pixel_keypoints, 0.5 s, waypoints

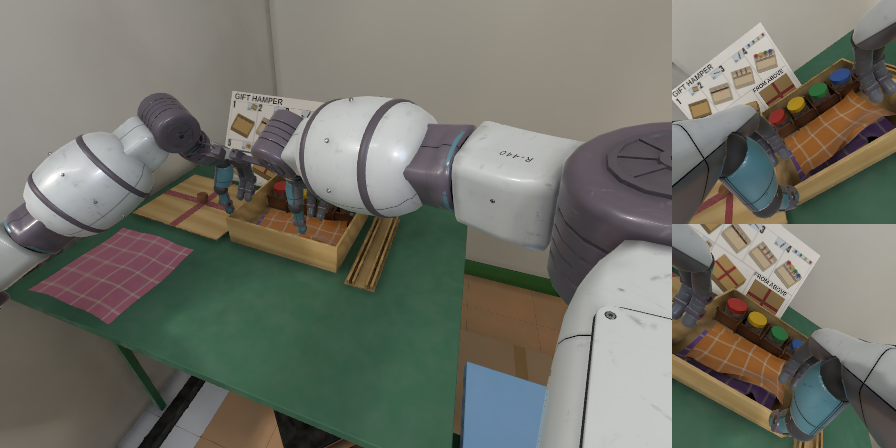R -63 -13 742, -2 81 58, 38 -53 76, 41, tips 21 28 153, 30 89 154, 6 89 155. L -242 -58 795, -2 81 58, -38 53 -76, 42, tips 21 -27 153, 30 -89 155, 6 -89 155. Base. Camera 1376, 1 -80 -60

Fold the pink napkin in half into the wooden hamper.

R445448411442536414457509427t500499500i500501500m500501500 L362419417363502419384478431t500501500i500499500m500499500 B500500500
